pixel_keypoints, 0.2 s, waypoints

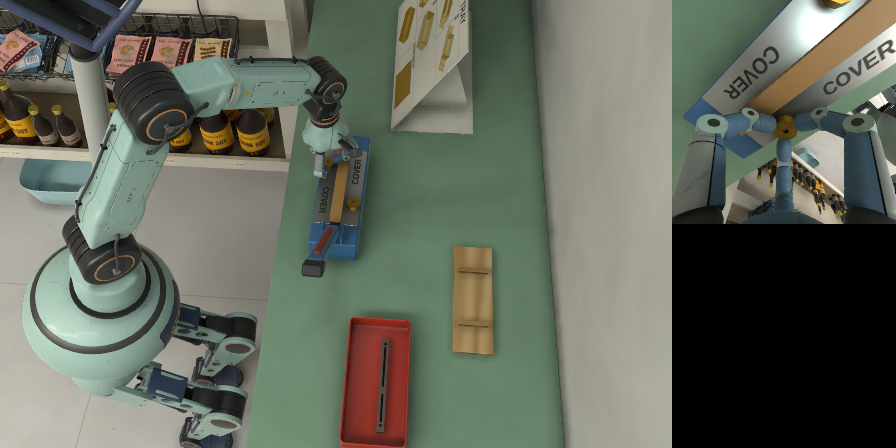R -17 -132 1575, 4 54 84, -97 22 -10, 23, tips 0 -18 133, 18 10 133, -17 10 133. Base. Camera 1334, -4 -54 -84

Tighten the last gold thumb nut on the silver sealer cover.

R488355500497410497485407503t500505496i489494493m510494494 B500500500
